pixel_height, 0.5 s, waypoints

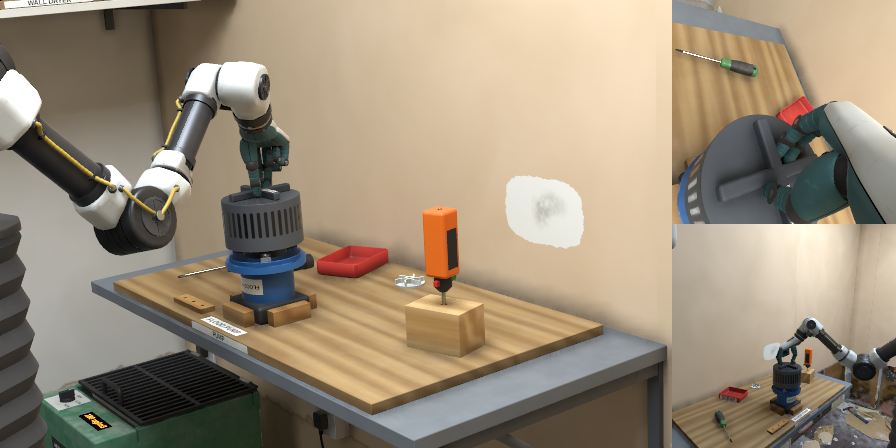R -162 390 1949, 0 100 0, 16 0 99, 25, tips 16 28 123, 22 68 125, 8 68 124, -10 43 56, -22 42 51. Base. Camera 640, -2 23 97, 100 7 0

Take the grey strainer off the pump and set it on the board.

R262153313500501500486t501519493i501488497m498488496r500500500l501499501 B500500500
